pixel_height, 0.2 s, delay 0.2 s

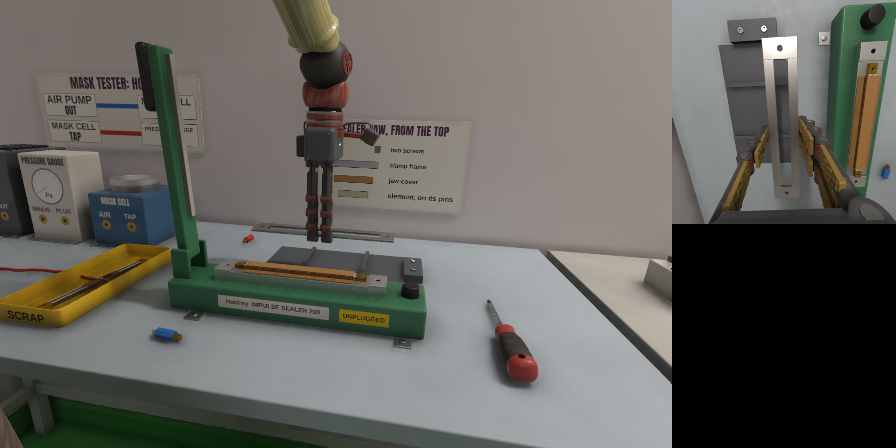R -18 196 644, 0 100 2, -19 2 -98, 45. Base. Camera 296, 1 29 96, 100 -3 0

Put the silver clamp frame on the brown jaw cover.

R307226127499500500491
